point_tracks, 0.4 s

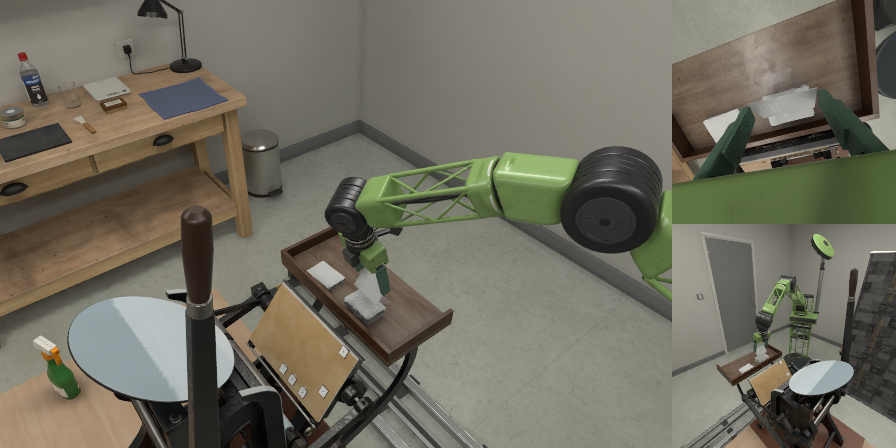R 83 125 1231, 21 66 72, 58 51 -64, 84. Base. Camera 2006, 0 -78 -62
0: (361.8, 244.1, 1.144)
1: (357.4, 264.4, 1.264)
2: (385.5, 290.3, 1.197)
base: (0.000, 0.000, 0.000)

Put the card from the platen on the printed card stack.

0: (358.4, 248.5, 1.145)
1: (354.6, 268.6, 1.264)
2: (381.9, 294.2, 1.199)
